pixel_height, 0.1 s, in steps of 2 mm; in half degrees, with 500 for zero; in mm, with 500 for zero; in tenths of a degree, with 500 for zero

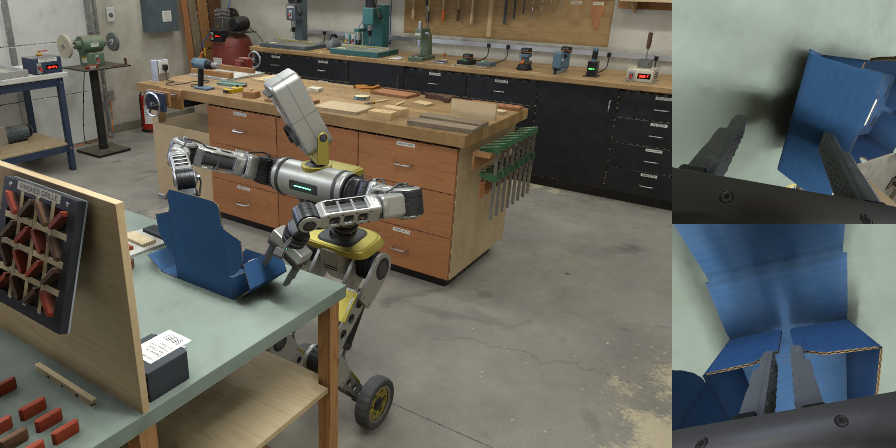R -417 775 1729, 8 99 -9, 57 3 82, 15. L -154 760 1538, -40 87 29, -70 -49 52, 73. Base. Camera 1650, 0 37 93, 100 -1 0

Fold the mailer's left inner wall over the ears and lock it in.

R194249433501500500501 L266267445498500500501 B500500500
